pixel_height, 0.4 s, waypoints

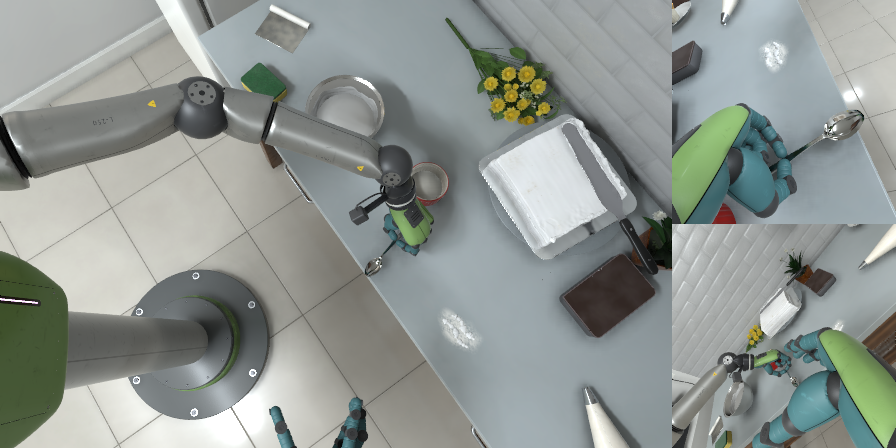R -37 688 -109, -9 15 98, 97 23 6, 96, tips 15 -12 123, 21 106 124, 4 106 125, -13 107 122, -28 104 102. L 114 946 190, -19 98 -6, -72 -10 69, 0, tips 17 -38 106, 19 -54 107, 7 -44 67, -11 -39 86, -21 -41 54. Camera 969, -1 97 23, 100 2 0

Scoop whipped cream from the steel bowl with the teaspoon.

R316410281 L396239030500500500500t500497498i501504498m500500500r500502500l500500500
